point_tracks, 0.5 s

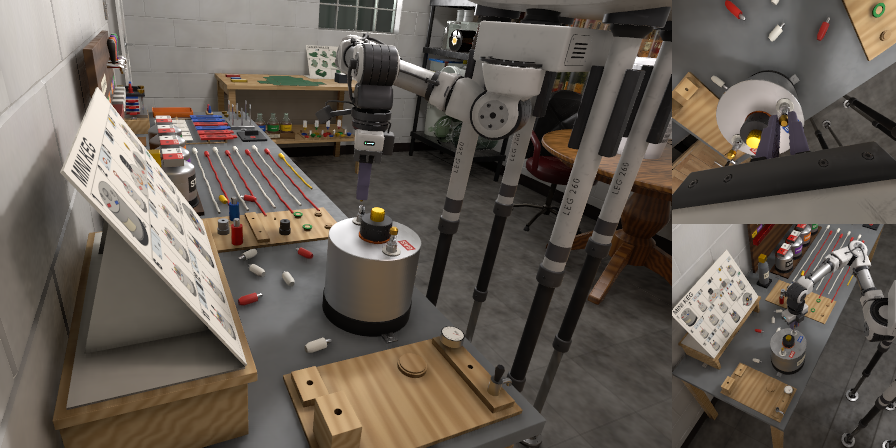R 50 -62 813, -8 90 43, 5 -43 90, 13. Base. Camera 518, 7 -90 -43
0: (368.6, 126.7, 0.762)
1: (361.4, 193.3, 0.798)
2: (361.3, 187.1, 0.828)
base: (0.000, 0.000, 0.000)

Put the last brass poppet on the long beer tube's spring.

0: (369.9, 130.1, 0.765)
1: (362.7, 196.1, 0.802)
2: (362.6, 190.3, 0.830)
